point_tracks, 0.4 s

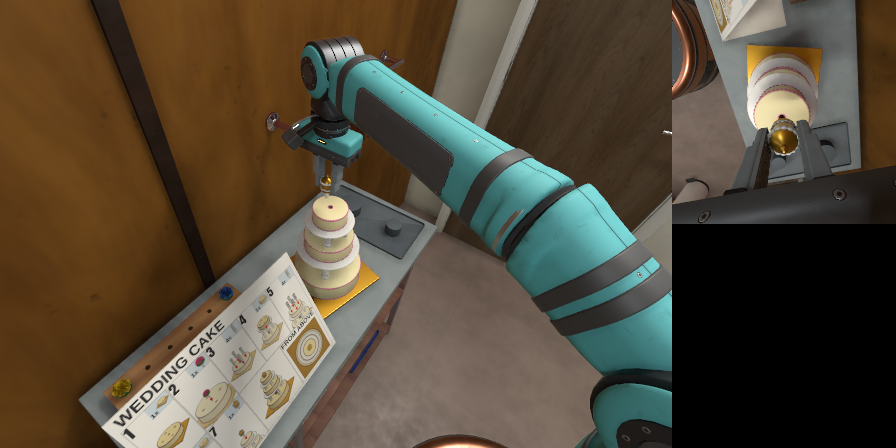R -17 -83 688, -6 69 72, -83 -44 35, 27. Camera 763, 6 -69 -72
0: (329.3, 128.0, 0.602)
1: (336.1, 186.1, 0.680)
2: (316.9, 176.9, 0.696)

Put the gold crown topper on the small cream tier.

0: (334.1, 136.6, 0.621)
1: (339.7, 191.6, 0.700)
2: (322.4, 183.3, 0.715)
